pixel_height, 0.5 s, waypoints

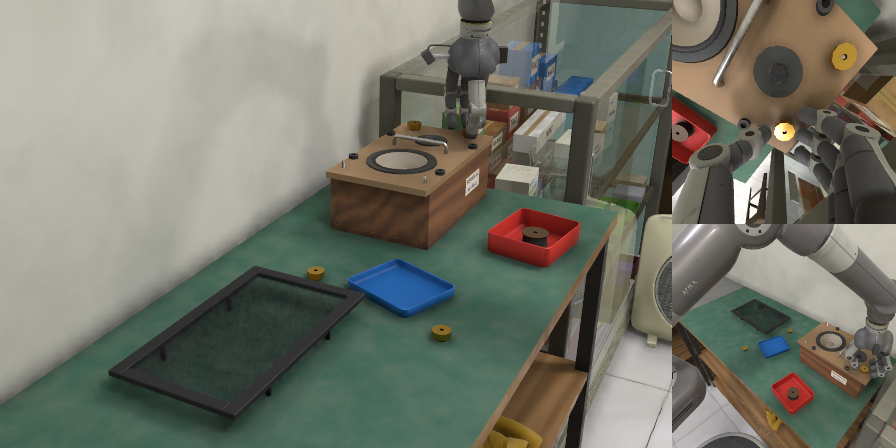R 262 527 1659, 0 100 4, -6 -4 100, 33, tips 0 -29 176, 30 27 178, 0 27 178, -30 27 178. Base. Camera 683, 0 41 91, 100 1 0

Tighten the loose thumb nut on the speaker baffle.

R469121157500377500501t500500500i500500500m500500500r500500500 B500500500
